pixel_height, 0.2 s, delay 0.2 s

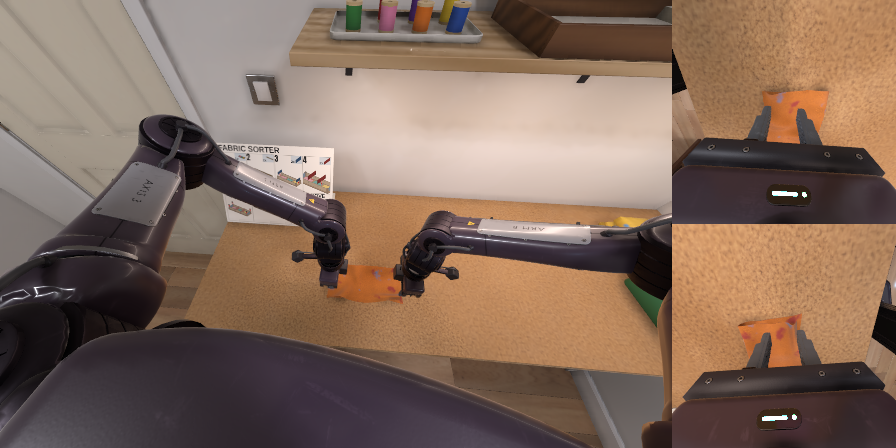R 201 662 246, -1 100 2, -13 2 -99, 36. L -13 661 270, 0 100 1, 13 -1 99, 36. Base. Camera 730, 0 81 59, 100 0 0

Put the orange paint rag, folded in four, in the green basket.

R399287075502523504503 L334271076497524496503 B500500500
